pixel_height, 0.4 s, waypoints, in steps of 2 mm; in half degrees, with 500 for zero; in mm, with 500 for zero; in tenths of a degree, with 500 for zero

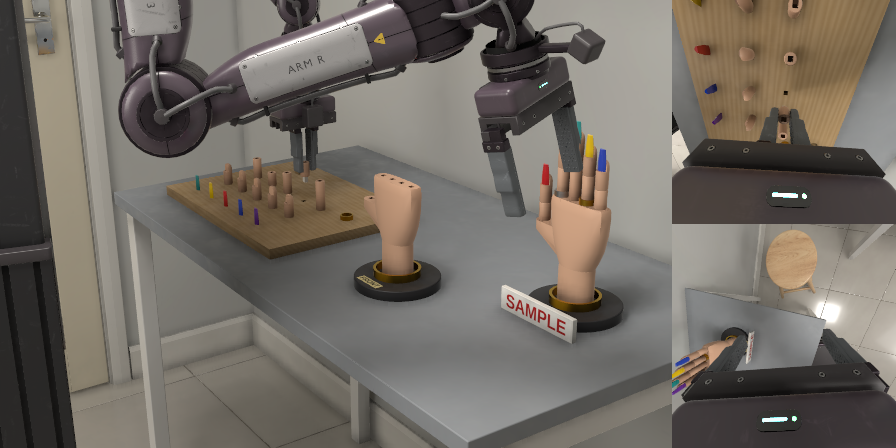R 213 321 1010, 25 97 -1, -65 16 -74, 110. L -68 504 1726, 0 100 0, 85 0 53, 16. Base. Camera 1346, -1 34 94, 100 2 0

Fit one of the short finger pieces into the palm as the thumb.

R543181512500500500500 L329147452500500500484
